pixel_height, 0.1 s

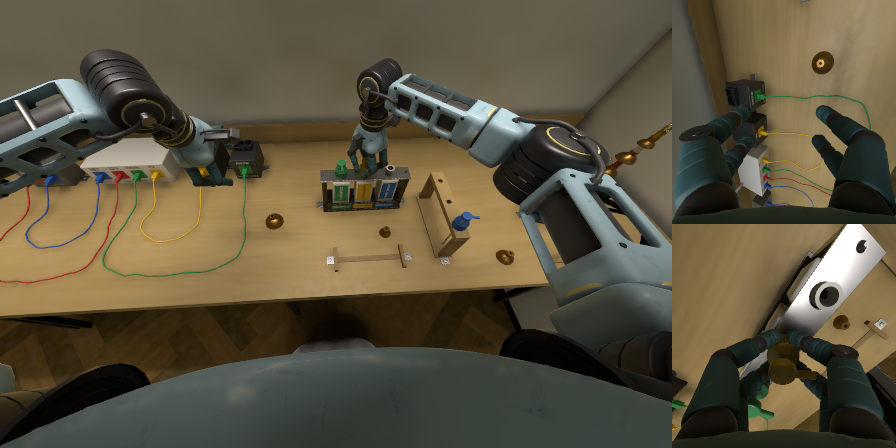R 82 443 455, -1 100 0, 62 0 -79, 5, tips 19 -11 129, 19 10 129, -19 12 130, -19 -14 130. L -255 349 372, -2 90 43, 5 43 -90, 66, tips 19 41 131, 19 -42 131, -19 -42 131, -19 41 131. Base. Camera 599, 0 85 53, 100 0 0

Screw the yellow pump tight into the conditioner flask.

R364167155500569500495t499506498i500487494m500485493r500518492 L219163250500500500499t500501500m500500500r500500500 B500500500
